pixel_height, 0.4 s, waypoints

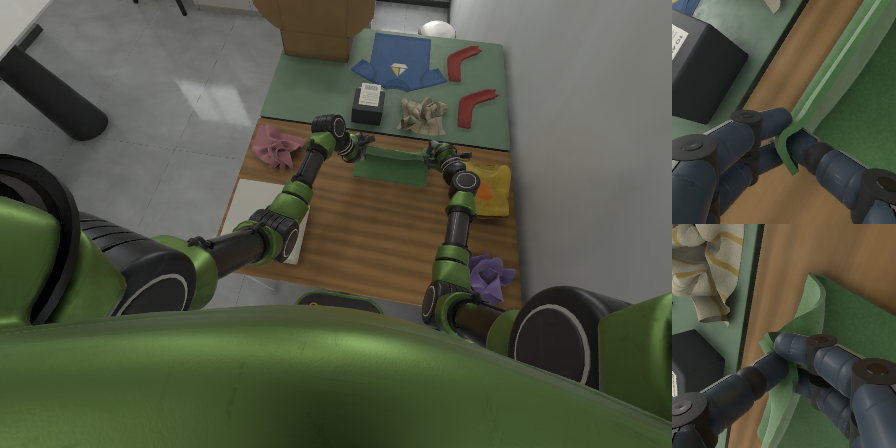R 325 774 556, -8 75 66, 20 66 -72, 0, tips 0 -5 144, 12 3 146, -12 5 147. L 95 774 596, 42 65 63, 32 54 -77, 0, tips 0 7 145, 12 -4 147, -12 -4 147. Base. Camera 871, 0 93 36, 100 0 0

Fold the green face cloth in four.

R426163076498500500500t500529481i500476486m500474484 L360154076498500502501t500468479i500525485m500526485 B500500500
